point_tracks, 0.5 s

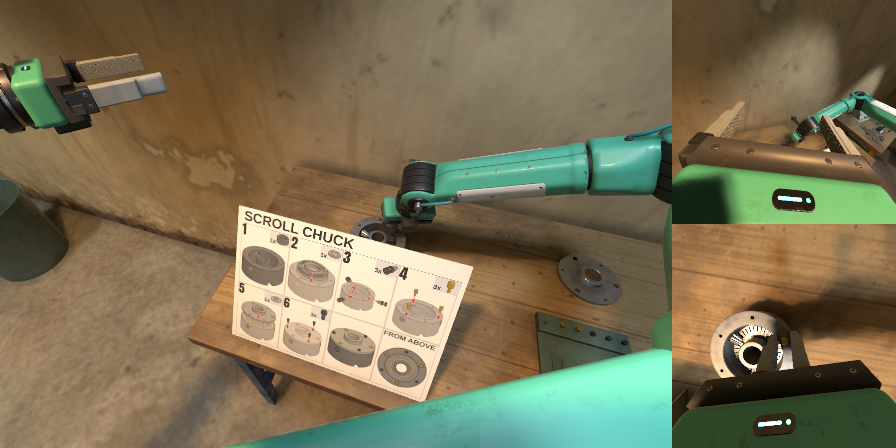R 160 8 794, 0 39 92, 100 -2 1, 19. L -247 -193 400, 80 -41 44, 60 51 -61, 110. Base. Camera 691, 0 -64 -76
0: (408.9, 205.0, 0.683)
1: (390.7, 226.3, 0.793)
2: (406.1, 226.0, 0.794)
10: (24.5, 93.5, 0.348)
11: (153.5, 84.1, 0.361)
12: (130.2, 61.5, 0.440)
base: (0.000, 0.000, 0.000)

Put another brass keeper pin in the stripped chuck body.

0: (411.4, 200.9, 0.671)
1: (392.8, 223.1, 0.781)
2: (408.5, 223.0, 0.781)
10: (24.4, 93.6, 0.348)
11: (153.4, 84.2, 0.361)
12: (130.1, 61.5, 0.440)
